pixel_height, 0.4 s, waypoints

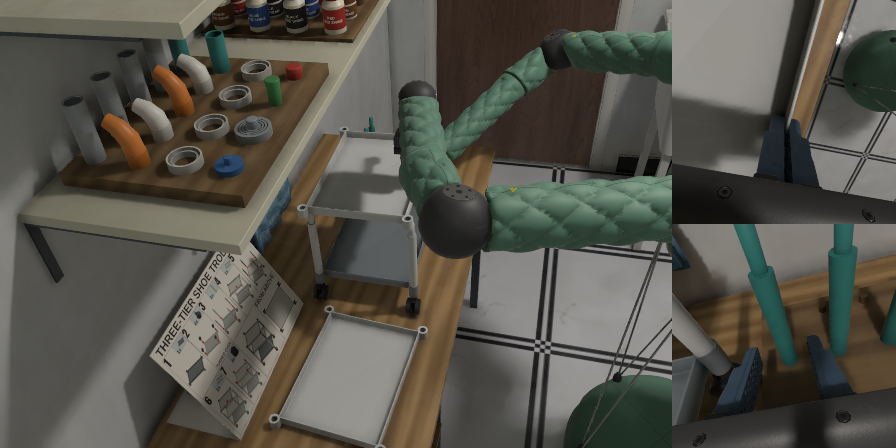R -12 1207 1617, -87 40 27, 30 1 95, 43. L 109 958 1274, 1 100 -1, 96 -1 -30, 3. Base. Camera 1298, -6 65 76, 100 10 0

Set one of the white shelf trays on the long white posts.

R370177090500500500500 L422164339501499502497 B500500500
